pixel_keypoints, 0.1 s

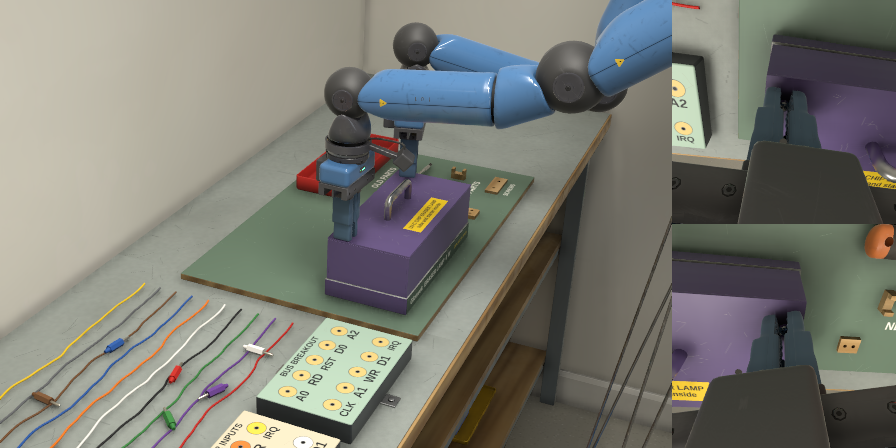R 127 -98 1854, -2 89 46, 16 -45 88, 8. L 15 9 1638, -2 90 44, 46 -38 80, 8. Base. Camera 873, 2 -89 -45

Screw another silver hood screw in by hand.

R574320500568418502574414497 L511401500514505497503509504 B500500500
